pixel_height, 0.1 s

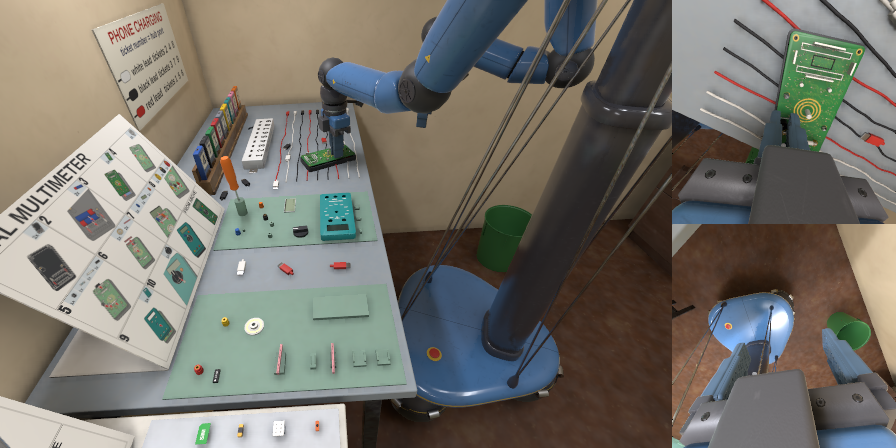R 255 410 975, 0 100 0, 36 0 93, 94. L -17 475 892, 1 100 0, -43 0 90, 11. Base. Camera 509, -3 65 76, 100 4 0

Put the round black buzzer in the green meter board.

R424115099 L336151032500500500497 B500500500
